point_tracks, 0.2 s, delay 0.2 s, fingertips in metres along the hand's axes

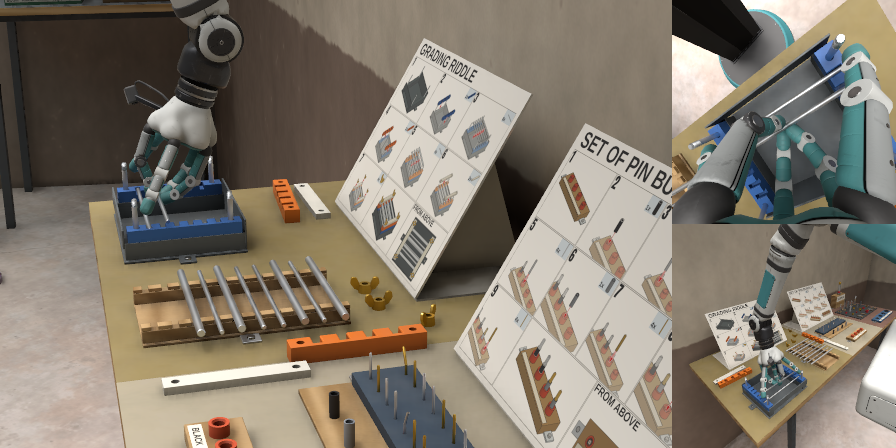R -265 -48 1690, -36 89 26, 90 26 35, 5, tips 0 -11 147, 95 -31 143, 7 7 146, -6 8 146, -97 -32 141. Base. Camera 578, -1 -94 -33
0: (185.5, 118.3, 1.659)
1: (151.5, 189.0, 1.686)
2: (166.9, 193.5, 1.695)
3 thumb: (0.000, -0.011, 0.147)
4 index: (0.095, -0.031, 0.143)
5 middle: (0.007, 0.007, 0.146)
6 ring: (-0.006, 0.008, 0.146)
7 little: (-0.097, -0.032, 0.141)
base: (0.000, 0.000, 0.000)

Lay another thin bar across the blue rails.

0: (185.1, 120.1, 1.657)
1: (152.5, 191.1, 1.685)
2: (165.1, 194.7, 1.692)
3 thumb: (0.000, -0.006, 0.144)
5 middle: (0.002, 0.002, 0.142)
6 ring: (-0.003, 0.005, 0.144)
7 little: (-0.097, -0.032, 0.142)
